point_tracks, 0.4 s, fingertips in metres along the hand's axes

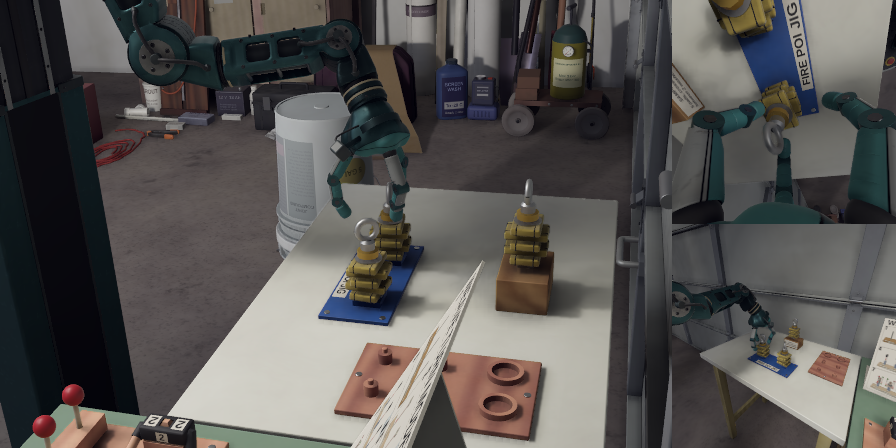R 72 -29 1375, 14 90 40, -44 -31 84, 70, tips 0 -35 153, 50 29 152, -32 18 153. Base. Camera 647, -5 -91 -42
0: (373.0, 128.0, 1.326)
1: (397.6, 212.4, 1.337)
2: (368.6, 195.1, 1.412)
3 thumb: (0.000, -0.035, 0.153)
4 index: (0.050, 0.029, 0.152)
5 middle: (-0.032, 0.018, 0.153)
base: (0.000, 0.000, 0.000)

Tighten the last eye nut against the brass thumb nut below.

0: (385.7, 127.7, 1.322)
1: (403.7, 214.0, 1.334)
2: (374.0, 194.2, 1.409)
5 middle: (-0.032, 0.019, 0.153)
